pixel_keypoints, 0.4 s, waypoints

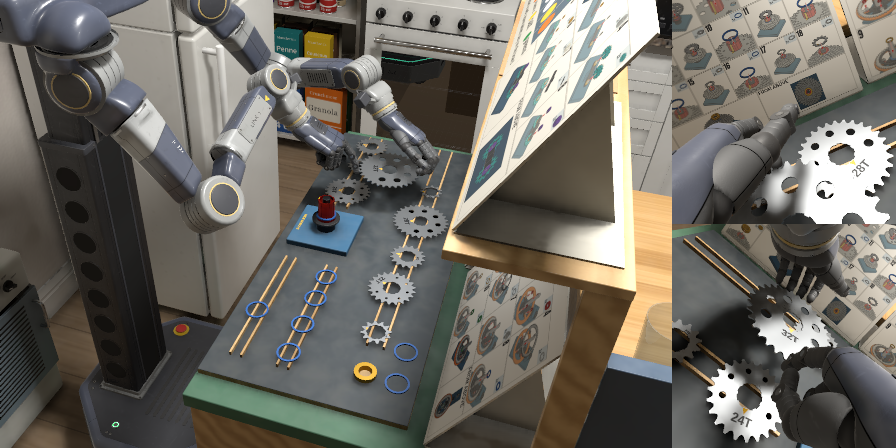R -18 -118 1499, 2 77 64, 98 11 -16, 0, tips 33 78 94, 29 109 122, 6 40 64, -10 37 59, -22 38 55. L 149 -108 1499, -5 94 34, -96 -14 24, 0, tips 64 -96 80, 23 -80 105, 5 -85 111, -13 -79 106, -31 -69 91. Base. Camera 899, 3 -80 -61

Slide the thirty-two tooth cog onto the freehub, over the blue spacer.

R461348464459420466468422465t500500499i502513494m500500500r500500501l500500500 L545353455534435457543437456t500499499i500500500m500506499r501503500l500500500 B500500500
